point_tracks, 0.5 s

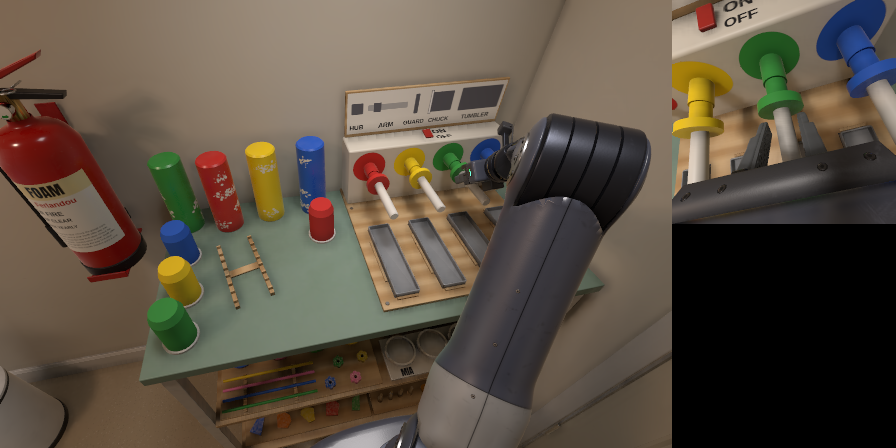R 337 -117 835, -14 5 99, 98 -16 15, 36. Base. Head -12 44. Camera 637, 0 -72 -70
0: (496.1, 167.0, 0.716)
1: (456.4, 178.7, 0.831)
2: (476.3, 175.8, 0.839)
base: (0.000, 0.000, 0.000)
head: (-0.210, 0.768)

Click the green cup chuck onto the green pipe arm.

0: (499.3, 152.0, 0.641)
1: (442.7, 168.9, 0.746)
2: (483.5, 170.8, 0.768)
